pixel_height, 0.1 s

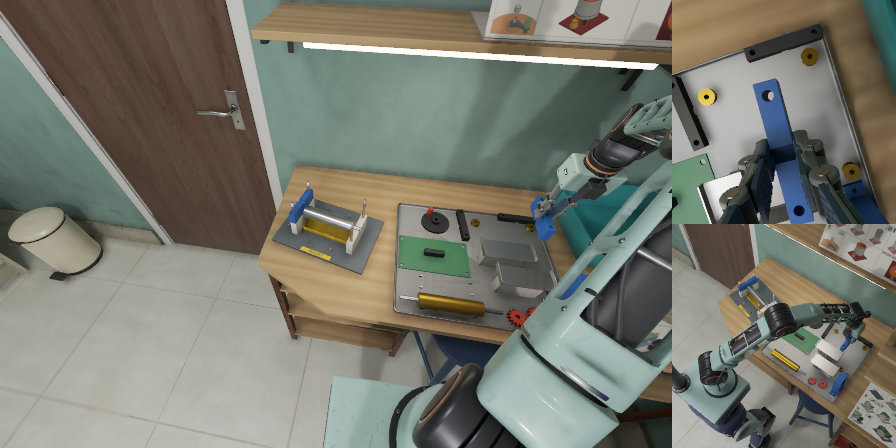R 560 553 501, 4 99 16, 97 0 -22, 20. Base. Camera 737, 0 77 64, 100 0 0

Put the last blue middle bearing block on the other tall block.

R534203215499502501490 B500500500
